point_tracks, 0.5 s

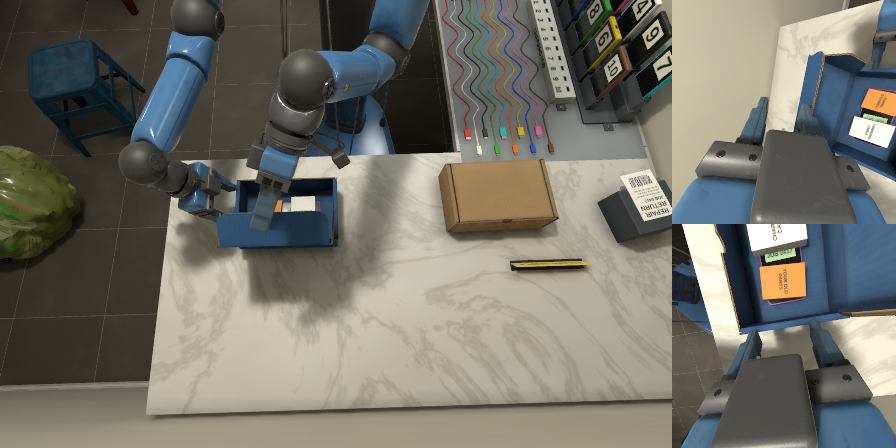R -243 -46 833, 42 27 87, 4 95 -31, 70. L -119 -14 599, -35 82 44, -1 -48 88, 44. Base. Camera 857, -1 -31 -95
0: (187.8, 183.8, 0.729)
1: (229.3, 184.8, 0.847)
2: (227.2, 221.5, 0.819)
10: (283.4, 147.5, 0.546)
11: (265.2, 206.1, 0.627)
12: (258.7, 224.0, 0.571)
base: (0.000, 0.000, 0.000)

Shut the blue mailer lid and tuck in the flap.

0: (190.2, 185.8, 0.738)
1: (230.6, 186.4, 0.857)
2: (228.4, 223.0, 0.829)
10: (285.2, 214.8, 0.551)
11: (268.2, 251.2, 0.649)
12: (263.3, 279.5, 0.602)
